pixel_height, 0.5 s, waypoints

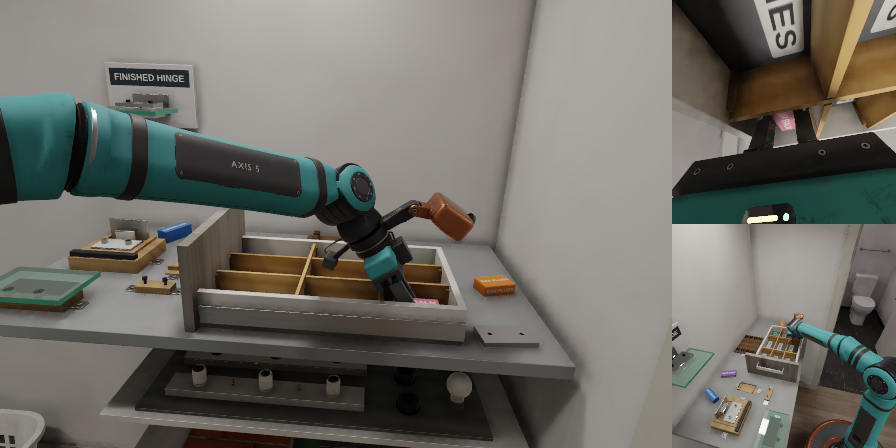R 140 357 637, 56 83 -5, 8 0 100, 25. Base. Camera 398, 1 32 95, 100 -3 0

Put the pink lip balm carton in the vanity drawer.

R410309031500500500498 B500500500
